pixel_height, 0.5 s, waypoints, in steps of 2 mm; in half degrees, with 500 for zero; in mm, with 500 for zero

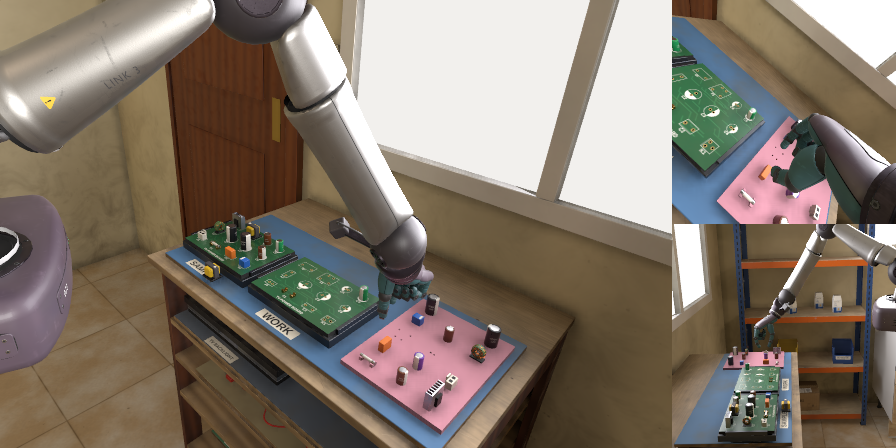R 123 490 664, -9 99 9, 48 -4 87, 17, tips 15 24 124, 15 70 125, 7 43 74, -10 40 66, -21 39 59. Camera 1407, 3 45 89, 100 -6 0

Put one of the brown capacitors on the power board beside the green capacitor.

R400331456466499444500t500500500i500500500m500500500r500500500l500500500
